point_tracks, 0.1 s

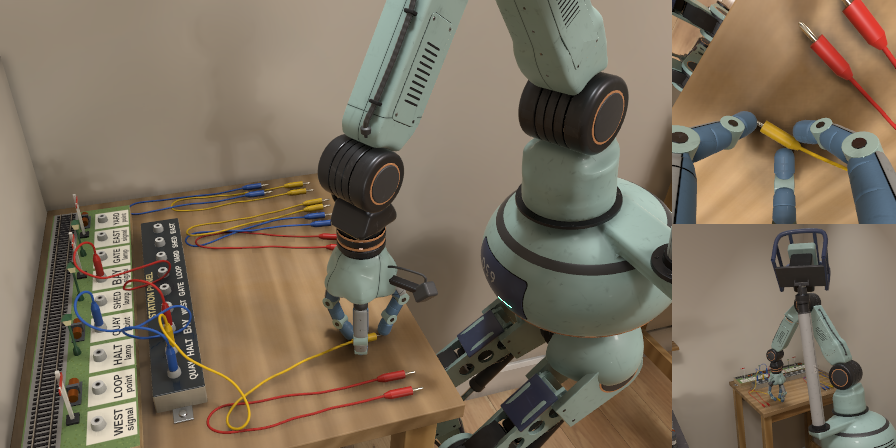R 35 150 851, 3 83 56, -89 27 -36, 30, tips 0 -34 147, 15 9 147, -15 9 147. Base. Camera 612, 0 -83 -55
0: (360.3, 263.6, 0.783)
1: (376.6, 327.5, 0.860)
2: (344.4, 339.9, 0.842)
3: (0.000, -0.034, 0.147)
4: (0.015, 0.009, 0.147)
5: (-0.015, 0.009, 0.147)
base: (0.000, 0.000, 0.000)

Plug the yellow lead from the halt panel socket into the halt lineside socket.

0: (360.2, 265.5, 0.785)
1: (376.4, 329.2, 0.861)
2: (344.4, 341.5, 0.844)
